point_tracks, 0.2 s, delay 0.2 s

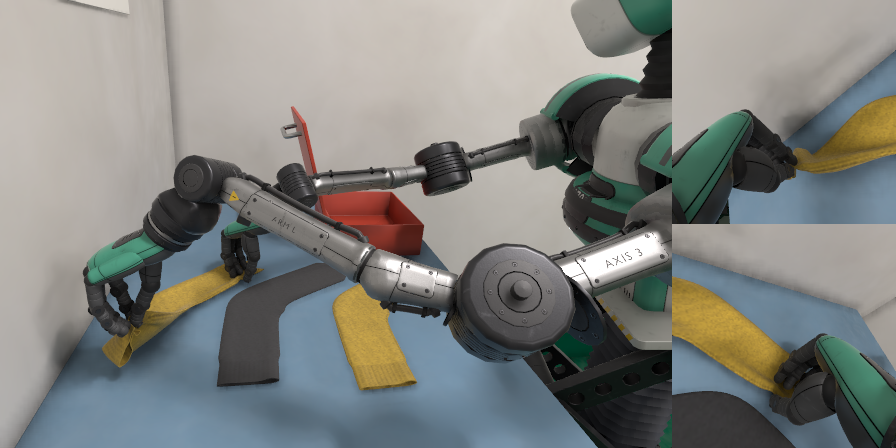R -182 93 823, -11 92 38, -85 -29 44, 14, tips 14 30 125, 21 59 126, 4 59 126, -13 60 122, -27 62 110. L -264 118 557, -11 92 37, 99 8 10, 0, tips 13 -40 124, 22 -48 125, 3 -50 126, -12 -47 122, -27 -49 109. Base. Camera 418, 6 -93 -37
0: (240.9, 213.3, 0.777)
1: (245.9, 274.7, 0.815)
2: (232.7, 268.7, 0.830)
3: (0.014, 0.030, 0.125)
4: (0.021, 0.059, 0.126)
5: (0.004, 0.059, 0.126)
6: (-0.013, 0.060, 0.122)
7: (-0.027, 0.062, 0.110)
10: (122.6, 229.2, 0.513)
11: (137.7, 315.2, 0.558)
12: (121.6, 314.4, 0.556)
13: (0.013, -0.040, 0.124)
14: (0.022, -0.048, 0.125)
15: (0.003, -0.050, 0.126)
16: (-0.012, -0.047, 0.122)
17: (-0.027, -0.049, 0.109)
base: (0.000, 0.000, 0.000)

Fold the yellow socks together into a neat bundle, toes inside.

0: (238.2, 214.9, 0.783)
1: (240.6, 274.4, 0.825)
2: (232.8, 270.9, 0.834)
3: (0.015, 0.041, 0.124)
4: (0.021, 0.049, 0.125)
5: (0.004, 0.049, 0.125)
6: (-0.013, 0.050, 0.122)
7: (-0.027, 0.051, 0.109)
10: (121.6, 229.8, 0.513)
11: (136.9, 315.7, 0.558)
12: (120.7, 314.9, 0.556)
13: (0.020, -0.079, 0.104)
14: (0.018, -0.026, 0.114)
15: (0.005, -0.038, 0.120)
